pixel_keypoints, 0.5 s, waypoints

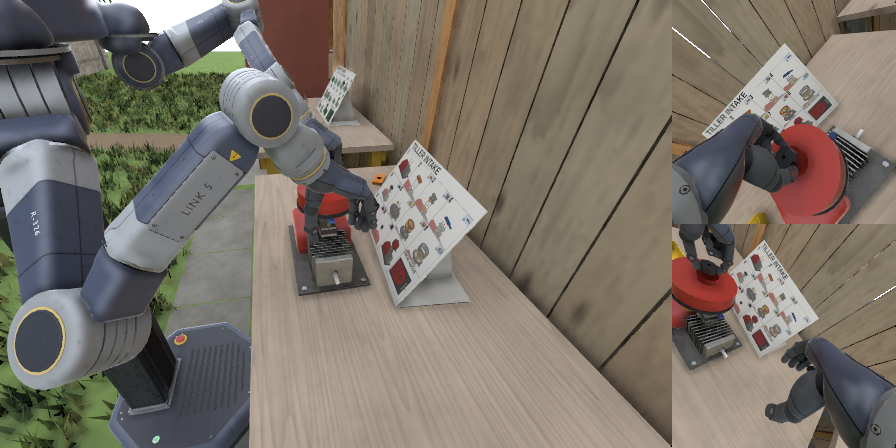R -1 6 494, -2 83 56, 80 -33 51, 68, tips 15 5 124, 21 88 125, 4 88 125, -13 89 121, -28 91 109. L -27 -127 767, -1 83 56, -99 -7 8, 17, tips 16 -25 124, 15 -69 125, 7 -44 70, -10 -40 62, -21 -39 56. Base. Camera 606, 1 -83 -56

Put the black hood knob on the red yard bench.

R499401501t500500500i500500500m500500500r500500500l500500500 L489354502486426489492423513t501485496i502517496m500500495r499499495l500499496 B500500500
